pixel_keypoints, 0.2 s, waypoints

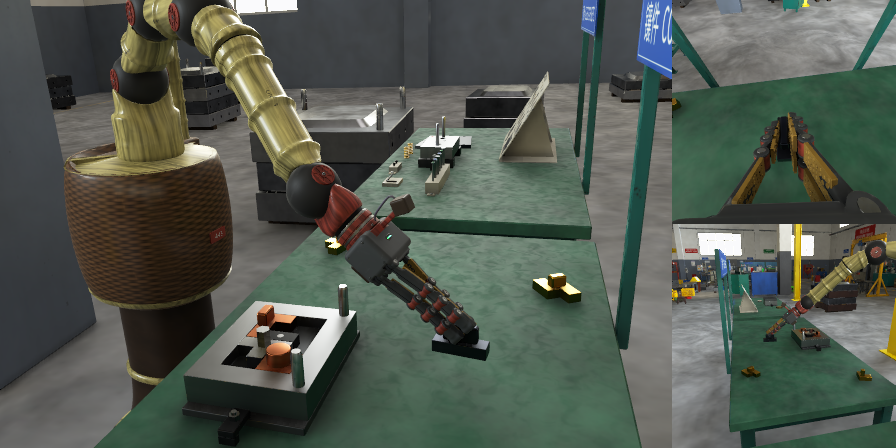R 171 136 837, 73 67 -11, -42 32 -85, 13. Camera 501, -5 -94 -33

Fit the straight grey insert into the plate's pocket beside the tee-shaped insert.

R548533500611618488606627502
